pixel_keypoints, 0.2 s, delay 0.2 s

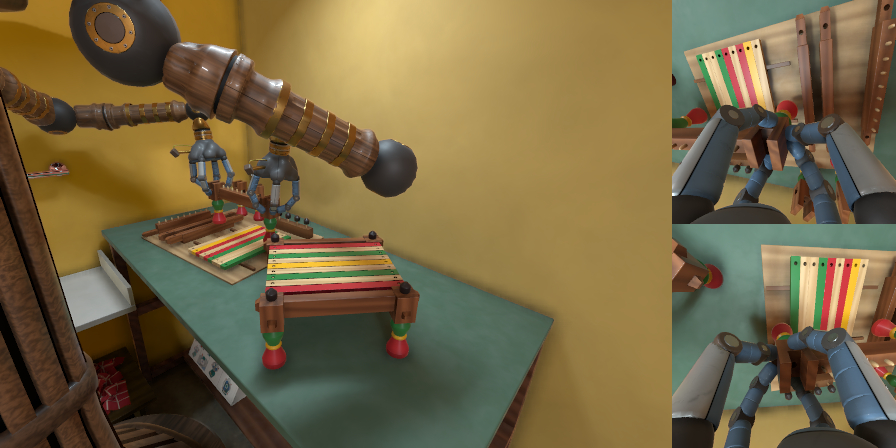R -197 -49 1024, -18 88 44, -15 -46 87, 32, tips 0 -23 172, 32 -11 176, -9 29 175, -20 -6 171. L -444 -122 1189, 12 97 20, -99 12 3, 24, tips 0 14 171, 32 7 176, -12 -30 174, -12 5 170. Base. Camera 517, 3 -93 -37

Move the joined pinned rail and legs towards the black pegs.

R461429567456483572456475557t500510494i465510479m510470481r520505487 L392407553393455551401454552t500488492i468494481m512530482r518497487 B500500500
